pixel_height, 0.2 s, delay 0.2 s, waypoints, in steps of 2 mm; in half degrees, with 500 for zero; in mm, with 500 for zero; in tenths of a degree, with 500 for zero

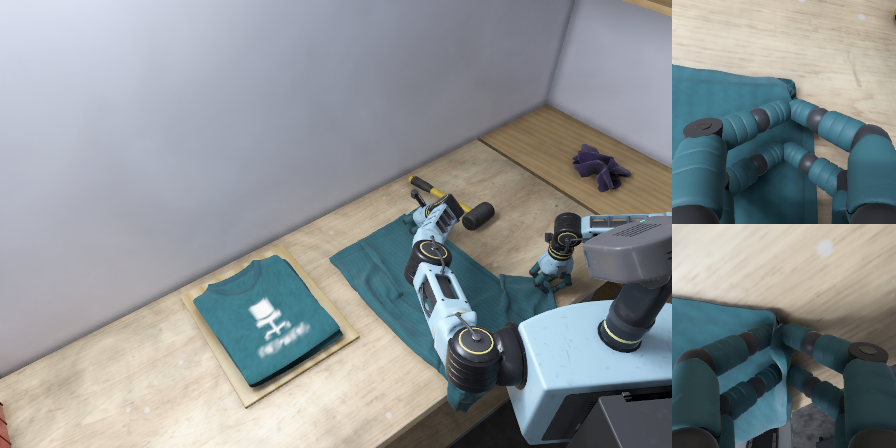R 536 1156 889, 1 100 0, 100 -1 -1, 0, tips 18 -11 127, 19 5 125, -19 8 126, -19 -8 126. L 191 1146 1156, -33 75 58, 76 -15 63, 0, tips 19 9 126, 19 -2 124, -19 -6 124, -19 6 125. Base. Camera 2049, -3 71 71, 100 5 0

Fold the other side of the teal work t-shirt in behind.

R546284447500500500499t500513496i500484492m500480491r500519491 L412220450500500500502t500500502i500500503m500500503r500498502 B501499500
